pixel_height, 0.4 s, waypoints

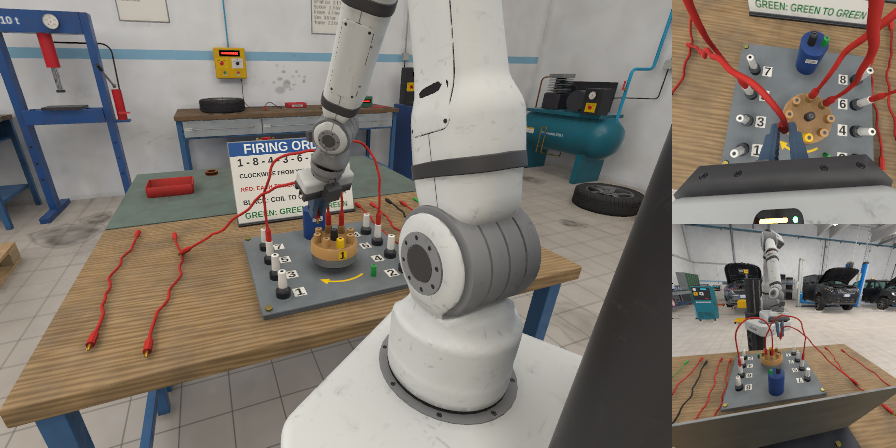R -42 290 731, -19 87 45, 86 -7 50, 13. Base. Camera 475, 0 40 91, 100 0 0

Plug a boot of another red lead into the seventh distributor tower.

R349207171511499515488 B500500500
